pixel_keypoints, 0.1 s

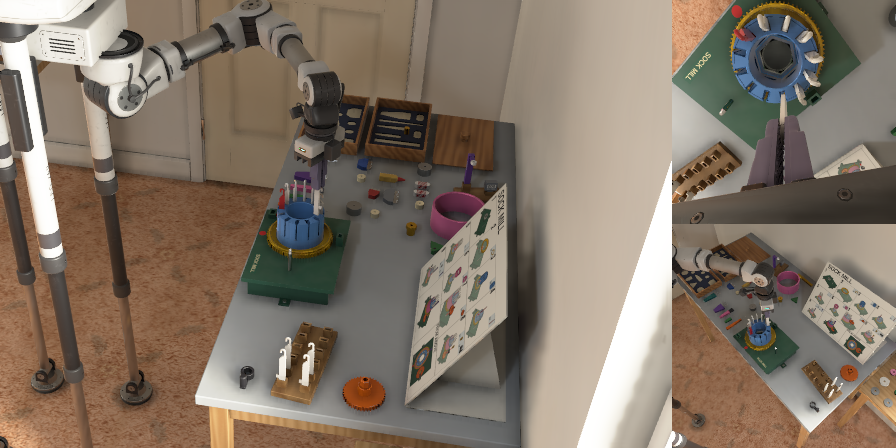R -38 -89 1884, -5 80 59, 62 -44 65, 4. Base. Camera 1272, 5 -80 -59

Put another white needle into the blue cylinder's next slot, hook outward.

R483367501479441502484436500 B500500500
